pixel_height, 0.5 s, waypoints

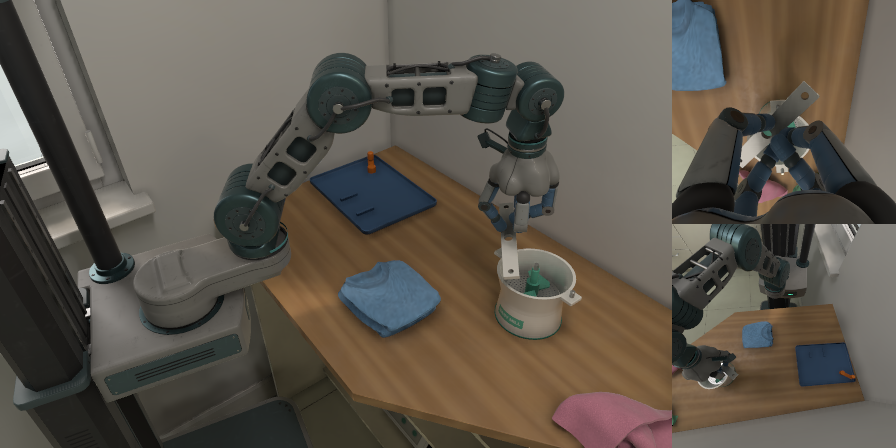R 281 605 766, 6 100 5, 96 -4 -26, 1, tips 0 -29 158, 3 0 154, 0 -9 136, -10 0 150. Base. Camera 793, -5 60 80, 100 8 0

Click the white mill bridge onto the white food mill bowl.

R538246168500489499499t500518492i485500490m500520515r503500498 B500500500
